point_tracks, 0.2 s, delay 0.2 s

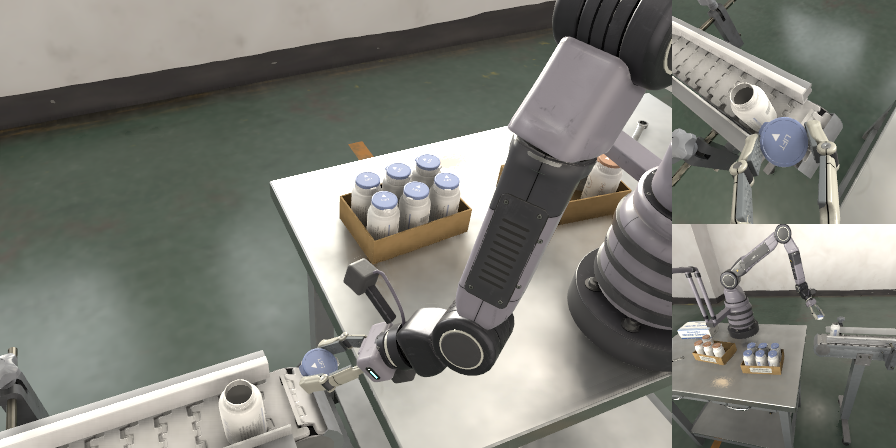R -15 156 655, -69 31 66, 37 -63 68, 39. Camera 683, 0 -74 -67
0: (404.4, 345.1, 0.576)
1: (311.3, 385.2, 0.635)
2: (331.6, 343.4, 0.675)

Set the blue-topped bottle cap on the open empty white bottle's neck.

0: (403.1, 347.0, 0.575)
1: (311.3, 385.3, 0.636)
2: (327.8, 349.5, 0.670)
